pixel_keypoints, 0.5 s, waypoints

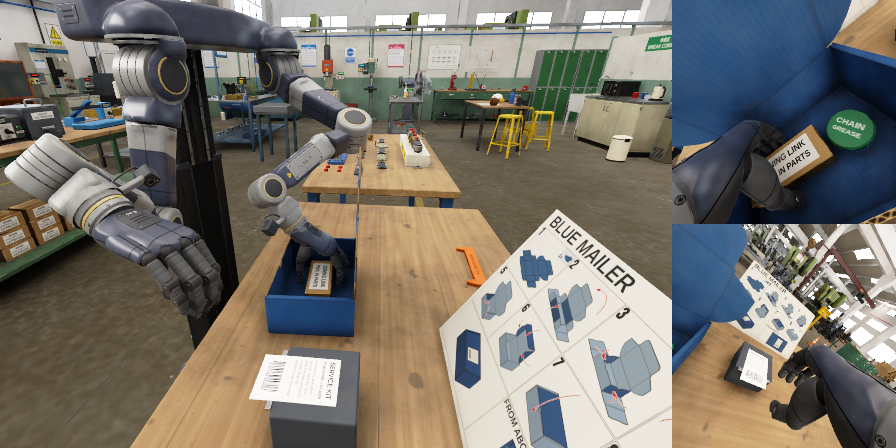R -184 98 440, 29 92 26, 90 -17 -40, 35, tips 15 22 124, 21 72 125, 5 72 125, -13 72 122, -27 74 109. L -37 128 789, 0 91 41, -100 -3 5, 74, tips 16 -2 125, 21 -91 126, 4 -91 125, -13 -92 122, -28 -94 108. Base. Camera 1262, 0 -91 -41

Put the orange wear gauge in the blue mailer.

R320483500346612498374607502t500500500i500500500m500501500r500501500l500500500 L483496488462565488505568488t499500500i500500500m500500500r501500500l500500500 B500500500
